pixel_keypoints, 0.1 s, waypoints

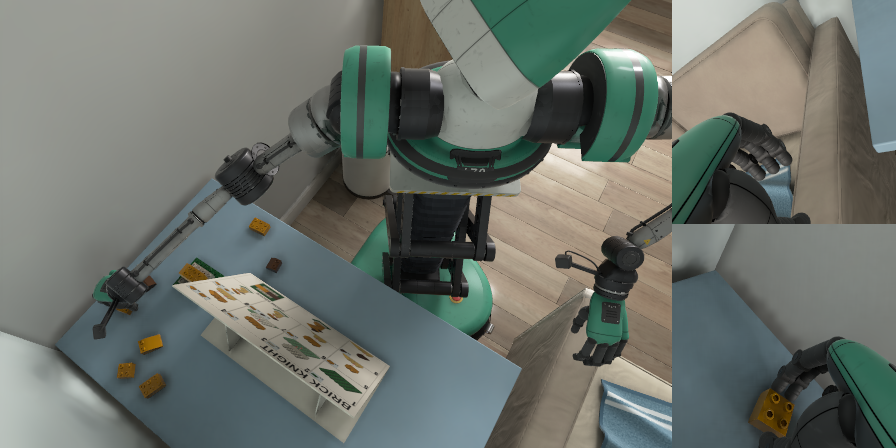R -527 200 1092, 4 46 89, -95 -27 18, 36, tips 15 21 124, 24 71 126, 7 72 125, -10 41 65, -22 40 59. L 517 252 937, 0 60 80, 16 -79 59, 46, tips 15 -17 124, 21 -77 125, 4 -78 125, -12 -78 122, -27 -80 109. Base. Camera 1782, -4 -46 -89

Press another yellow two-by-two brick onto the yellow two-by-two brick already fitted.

R265595504296621506285616502t500510500i500492500m500493500r500500500l500500500 L767639500737650502743699499t500500500i500500500m500499500r500500500l500499500 B500500500
